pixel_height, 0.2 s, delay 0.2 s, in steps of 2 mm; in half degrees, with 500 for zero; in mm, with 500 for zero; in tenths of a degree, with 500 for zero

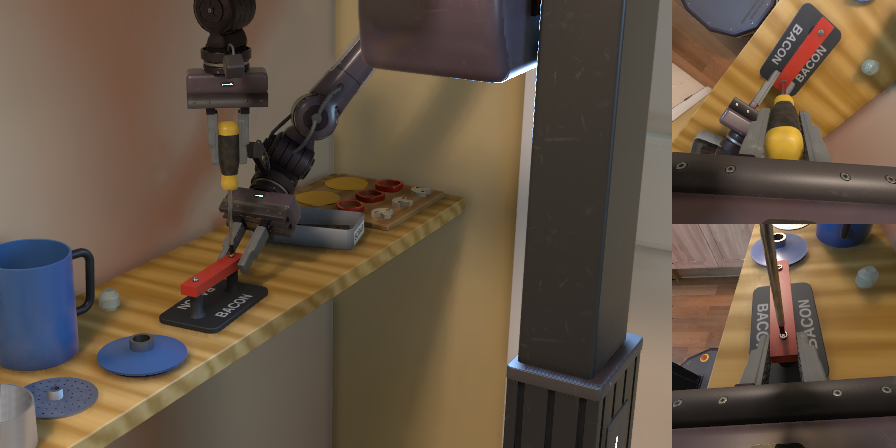R -145 598 1520, -35 55 -76, -91 0 43, 25. L -149 434 1515, 0 100 0, -99 0 -12, 28. Base. Camera 1500, 0 33 94, 100 -1 0

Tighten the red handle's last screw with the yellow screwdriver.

R234260451501500499476 L228160528500488500472 B500500500
